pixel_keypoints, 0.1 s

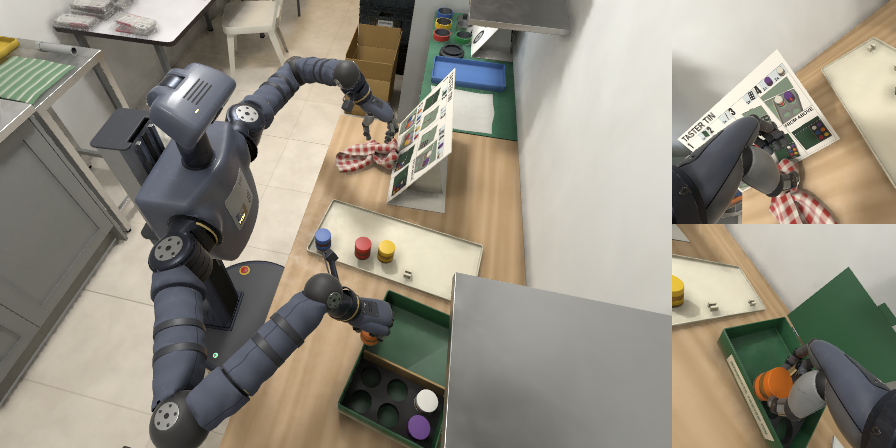R 82 235 873, 1 65 76, 100 -6 4, 28, tips 16 17 125, 15 75 126, 6 45 62, -10 43 56, -22 42 51. L 129 -266 1183, 0 59 81, -99 -13 9, 40, tips 15 -19 124, 21 -74 125, 4 -75 125, -12 -75 122, -28 -77 109. Base. Camera 1002, 0 -59 -81

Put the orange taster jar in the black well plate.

R546650462534687466549685466t500512498i501487498m500499501r500500500l501499501 L544321500532368500549372500t500500500i500500500m500501500r500500500l500500500 B500500500
